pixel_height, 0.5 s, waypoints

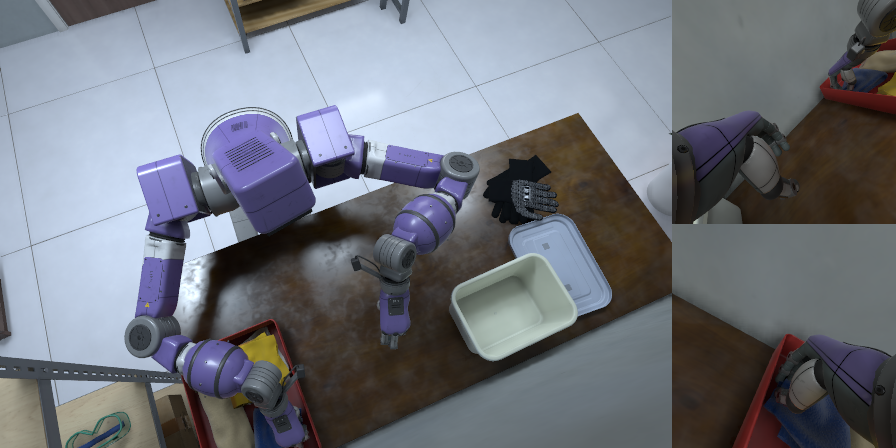R -94 1179 -82, 9 100 0, 33 -3 -94, 7, tips 16 39 122, 23 59 124, 7 62 123, -10 42 56. L 115 1056 138, 1 99 -11, -8 11 99, 44, tips 15 -17 124, 24 -76 125, 7 -76 125, -10 -40 66. Base. Camera 1200, 0 94 35, 100 0 0

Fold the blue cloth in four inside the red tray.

R298423023500500500493t501508499i500495499m500493500r500501500 L385325143500500500501t500500500i500500500m500500500r500500500 B500500500
